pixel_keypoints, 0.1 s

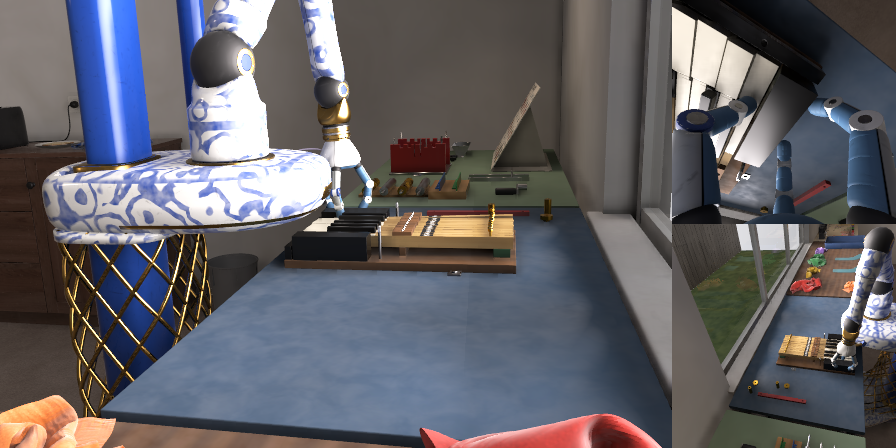R 19 -35 1492, 11 97 20, 24 -22 95, 62, tips 0 -41 147, 33 19 146, -33 20 146. Base. Camera 1137, -5 -97 -23

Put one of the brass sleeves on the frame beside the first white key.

R503378498505464503512456492t500512500i491494501m509494501 B500500500
